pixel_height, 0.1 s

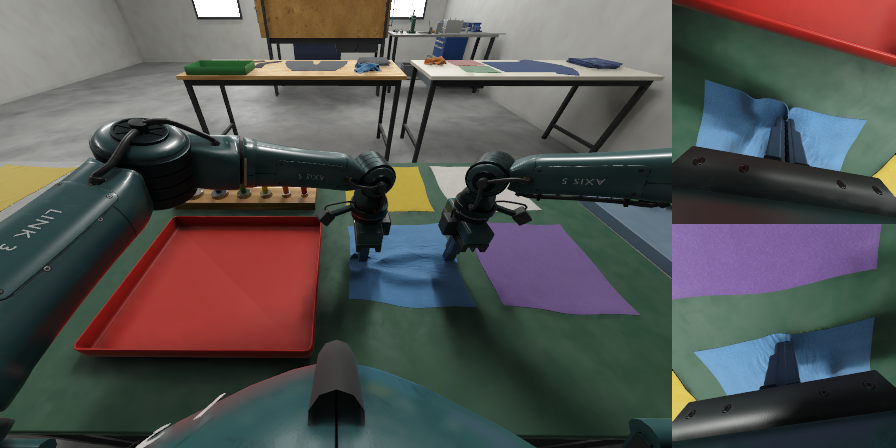R 257 415 343, 0 100 -1, 0 -1 -100, 0. L 61 417 345, 0 100 0, 0 0 100, 2. Base. Head 0 43. Camera 431, 0 68 73, 100 0 0

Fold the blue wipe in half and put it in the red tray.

R449251023500500500540 L361254013500500500498 B500500500
